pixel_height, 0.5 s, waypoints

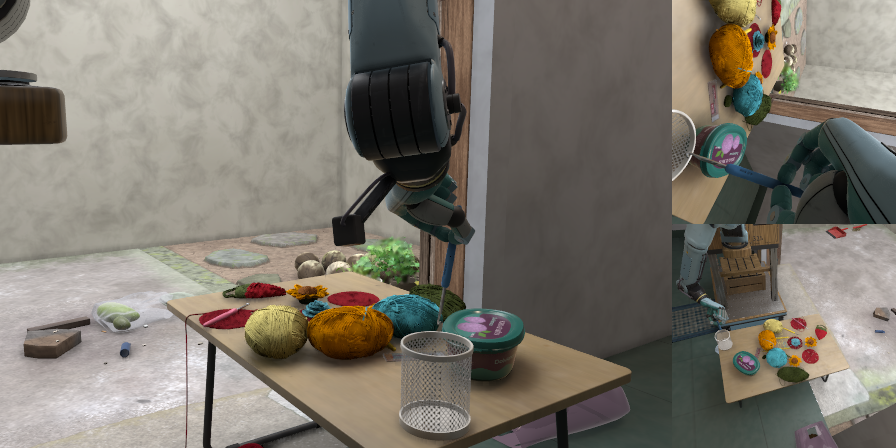R 139 132 695, 71 61 35, -45 0 89, 0, tips 18 36 107, 19 54 108, 7 44 66, -10 42 59, -22 41 53. Camera 349, 0 17 99, 100 0 0

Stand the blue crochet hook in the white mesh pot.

R454276171500500500500t500504498i500496498m500500500r500500500l500500499
